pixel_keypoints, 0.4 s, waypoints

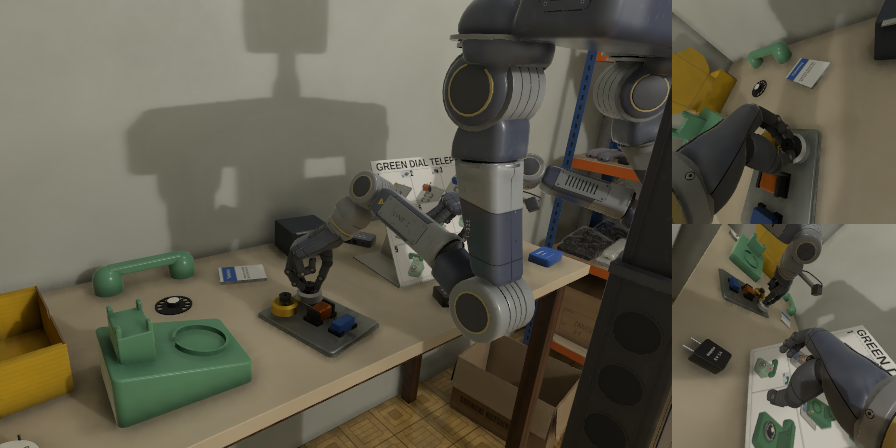R 245 33 1049, -38 82 43, -91 -25 -33, 63, tips 14 7 125, 24 85 125, 6 86 126, -9 40 66, -21 39 59. L -54 121 941, -5 94 34, 99 8 -7, 14, tips 15 -32 124, 25 -61 126, 6 -61 125, -9 -40 58, -21 -39 53. Base. Camera 489, 5 -94 -34

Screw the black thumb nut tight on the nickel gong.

R631454500621527501589512498t500500500i500501500m500500500r500500500l501501500 L475510502478591502469590502t504470487i496518493m500512494r499499498l500499499 B500500500
